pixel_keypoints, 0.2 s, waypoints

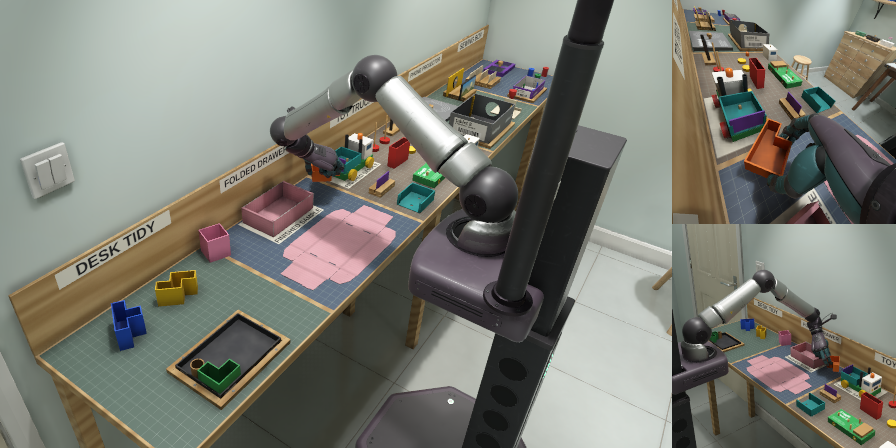R -42 -159 1652, -8 50 86, 99 -4 12, 54, tips 15 13 124, 24 82 125, 7 82 125, -10 40 61, -21 40 54. Base. Camera 916, 4 -81 -58

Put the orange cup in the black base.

R490383438469429427485419443t501510499i500495499m500495499r500501497l500501498 B500500500
